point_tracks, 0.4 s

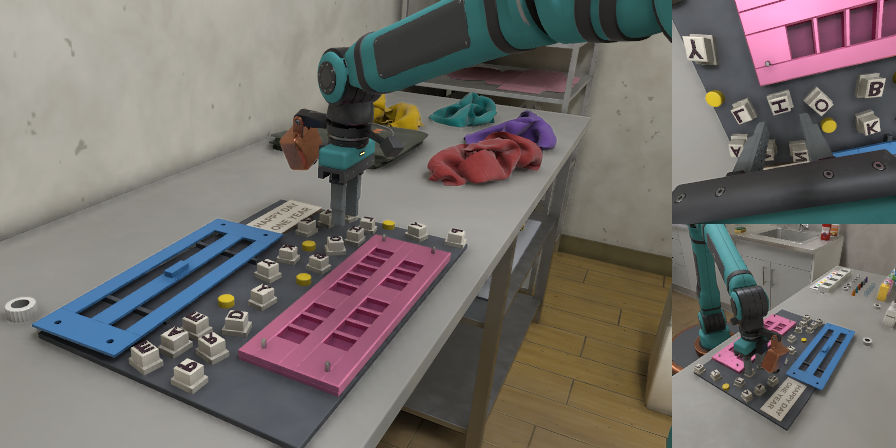R 15 -18 995, -4 92 40, -46 34 -82, 40. Camera 437, 4 -92 -40
0: (347.4, 141.7, 0.947)
1: (352.1, 206.6, 1.019)
2: (335.9, 218.4, 0.970)

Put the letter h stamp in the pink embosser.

0: (359.0, 144.1, 0.939)
1: (362.3, 209.2, 1.012)
2: (347.9, 221.5, 0.962)
